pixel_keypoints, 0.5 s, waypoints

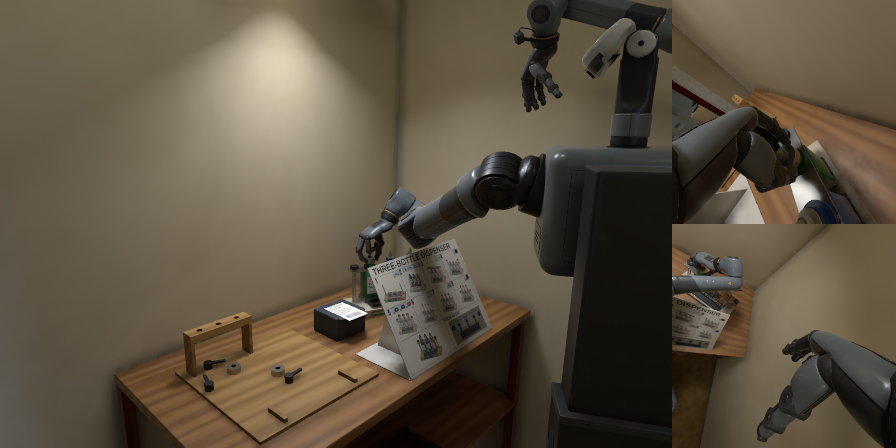R 541 -322 1210, 36 93 3, -11 1 99, 96, tips 17 -13 122, 29 106 123, 6 107 125, -18 107 121. L 117 113 1589, 0 98 21, 93 -8 36, 28, tips 16 -25 123, 26 -71 124, 6 -69 124, -13 -40 62. Base. Camera 653, -1 -97 -23

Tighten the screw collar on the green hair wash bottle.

R689249499718304499694323499t500500500i500500500m500500500r500500500 L533498500536550489529547512t502484495i499509498m500508497r500499496 B500500500
